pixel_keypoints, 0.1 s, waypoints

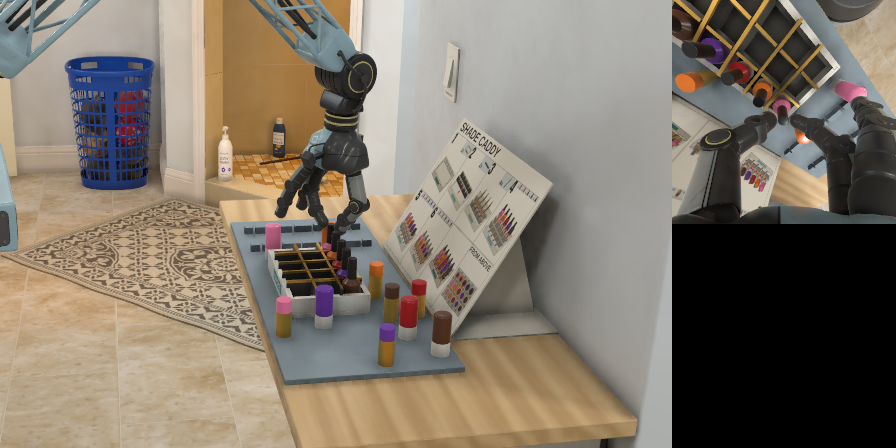R -8 -8 1849, -9 92 38, -78 -30 54, 17, tips 0 -22 175, 30 96 176, 0 19 178, -30 95 176. Camera 738, 4 -94 -34

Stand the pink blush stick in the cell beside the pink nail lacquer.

R496383496499481495481471497t500498500i500516491m500503500r500517491
